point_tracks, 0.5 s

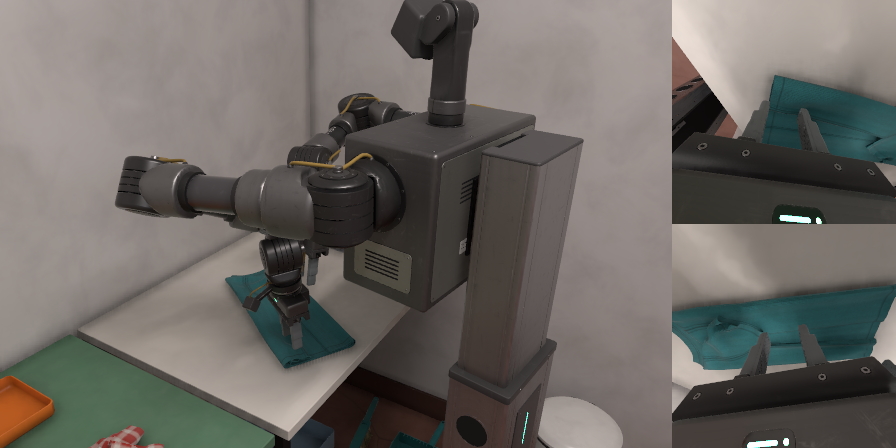R -75 128 1376, -9 93 34, 59 33 -74, 40. L -94 240 1193, 6 87 48, -49 -40 78, 40. Base. Camera 764, 1 -92 -40
0: (308.0, 229.7, 1.335)
1: (297.9, 270.2, 1.398)
2: (311.3, 280.0, 1.353)
10: (284.9, 289.5, 1.135)
11: (285.1, 327.7, 1.216)
12: (297.0, 343.2, 1.169)
base: (0.000, 0.000, 0.000)

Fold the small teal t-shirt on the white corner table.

0: (323.9, 243.4, 1.280)
1: (313.1, 284.4, 1.346)
2: (325.9, 295.6, 1.299)
10: (285.2, 296.2, 1.132)
11: (284.9, 333.1, 1.215)
12: (296.6, 349.4, 1.169)
